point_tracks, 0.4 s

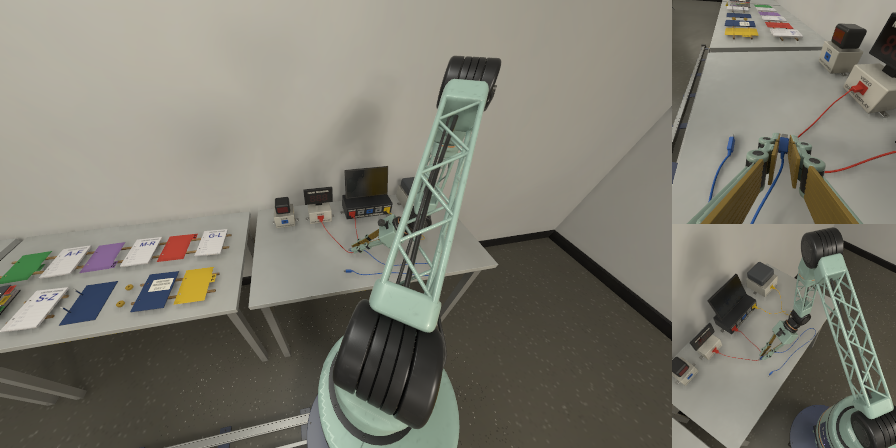R 101 115 1103, -71 42 57, 18 -67 72, 16. Base. Camera 911, 0 -73 -69
0: (375.3, 237.2, 1.035)
1: (355.1, 249.1, 1.091)
2: (355.9, 243.7, 1.116)
base: (0.000, 0.000, 0.000)

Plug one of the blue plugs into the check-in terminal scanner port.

0: (381.2, 228.6, 1.057)
1: (362.5, 233.7, 1.146)
2: (365.7, 230.6, 1.162)
